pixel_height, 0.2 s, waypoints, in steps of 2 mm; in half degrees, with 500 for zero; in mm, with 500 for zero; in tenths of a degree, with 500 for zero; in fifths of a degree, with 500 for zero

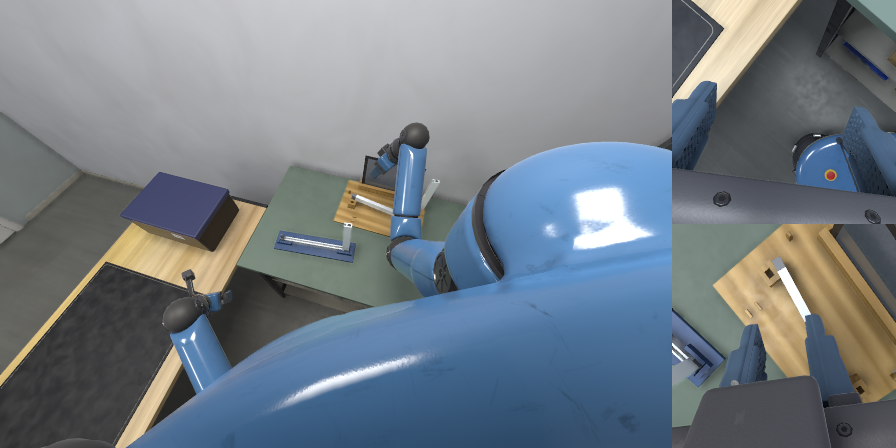R 154 623 582, -27 91 30, 73 -1 69, 32. L -401 757 158, -23 91 35, 96 16 24, 94. Base. Head -26 60. Camera 1720, 0 87 50, 100 0 0

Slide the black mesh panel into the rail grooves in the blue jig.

R382165544500481498499 L211298482 B500500500
